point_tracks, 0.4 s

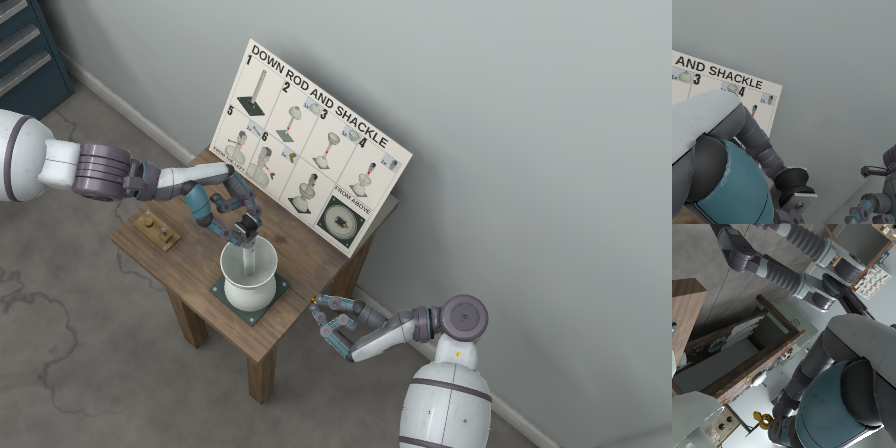R -26 150 1195, -83 -53 18, -55 83 -7, 0, tips 22 48 153, 25 67 155, 9 56 78. L -158 3 1156, 60 74 30, -63 67 -40, 14, tips 21 -32 153, 23 -77 155, 9 -56 79. Base. Camera 1368, 11 -42 -90
0: (376.5, 343.9, 1.174)
1: (323.6, 301.5, 1.196)
2: (317.5, 310.9, 1.194)
3: (0.022, 0.048, 0.153)
4: (0.025, 0.067, 0.155)
5: (0.009, 0.056, 0.078)
10: (198.7, 171.9, 1.119)
11: (237.5, 231.3, 1.149)
12: (251.0, 218.1, 1.162)
13: (0.021, -0.032, 0.153)
14: (0.023, -0.077, 0.155)
15: (0.009, -0.056, 0.079)
base: (0.000, 0.000, 0.000)

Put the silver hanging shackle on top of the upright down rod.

0: (376.3, 344.0, 1.174)
1: (323.5, 301.5, 1.196)
2: (317.3, 311.0, 1.194)
3: (0.023, 0.054, 0.151)
4: (0.026, 0.060, 0.153)
10: (200.5, 173.2, 1.124)
11: (242.0, 229.5, 1.156)
12: (249.7, 221.7, 1.165)
13: (0.024, -0.051, 0.148)
14: (0.027, -0.058, 0.149)
